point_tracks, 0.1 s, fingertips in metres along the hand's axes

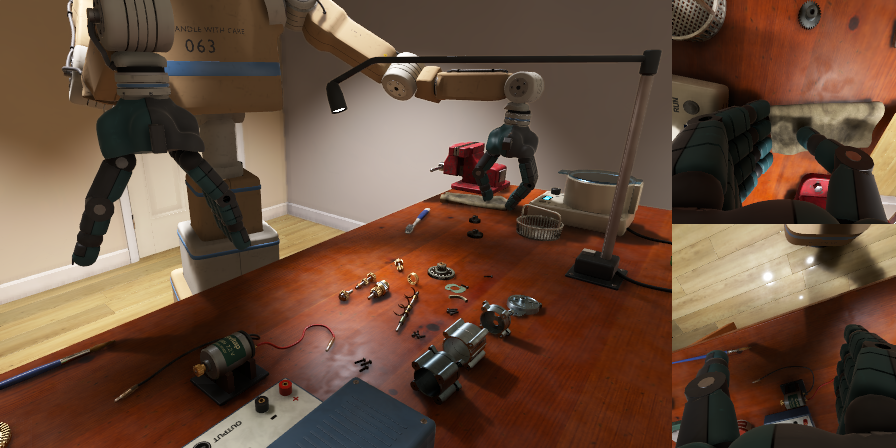R -233 14 579, 0 94 33, 87 -16 46, 156, tips 0 -96 181, 43 93 184, 14 93 184, -14 93 184, -43 93 184. L 430 -78 1111, -6 93 36, -88 -22 42, 36, tips 0 32 180, 43 -29 184, 14 -29 184, -14 -29 184, -43 -29 184. Camera 1094, 0 -94 -33
0: (151.0, 144.7, 0.539)
1: (89.5, 245.5, 0.538)
2: (227.9, 223.1, 0.619)
3 thumb: (0.000, -0.096, 0.181)
4 index: (0.043, 0.093, 0.184)
5 middle: (0.014, 0.093, 0.184)
6 ring: (-0.014, 0.093, 0.184)
7 little: (-0.043, 0.093, 0.184)
10: (510.1, 147.3, 1.067)
11: (489.3, 191.0, 1.122)
12: (511.5, 195.2, 1.099)
13 thumb: (0.000, 0.032, 0.180)
14 index: (0.043, -0.029, 0.184)
15 middle: (0.014, -0.029, 0.184)
16 ring: (-0.014, -0.029, 0.184)
17 little: (-0.043, -0.029, 0.184)

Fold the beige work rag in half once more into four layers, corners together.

0: (150.9, 144.8, 0.538)
1: (89.4, 245.6, 0.538)
2: (227.8, 223.2, 0.619)
10: (509.9, 147.9, 1.068)
11: (489.0, 191.6, 1.123)
12: (511.3, 195.8, 1.100)
